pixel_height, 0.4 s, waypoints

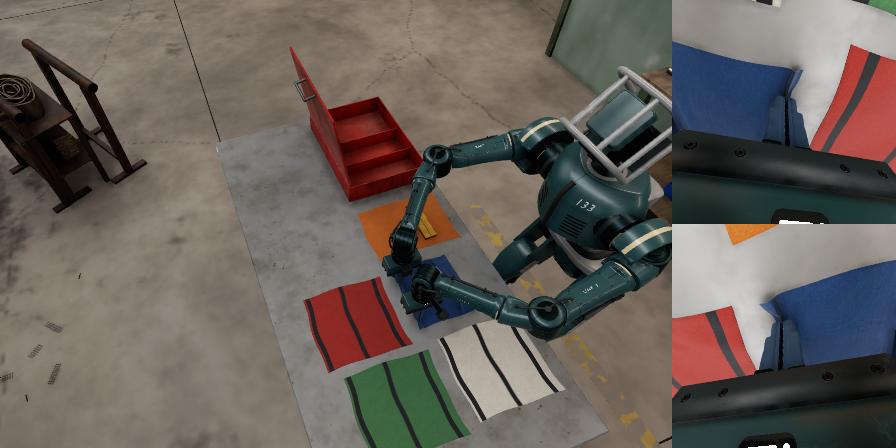R 167 1301 811, 0 100 1, 94 0 34, 2. L 212 1299 681, 0 100 0, -95 0 -33, 2. Base. Camera 1319, -2 78 62, 100 3 0

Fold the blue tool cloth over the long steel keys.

R401273039500500500501 L421309041500500500498 B500500500
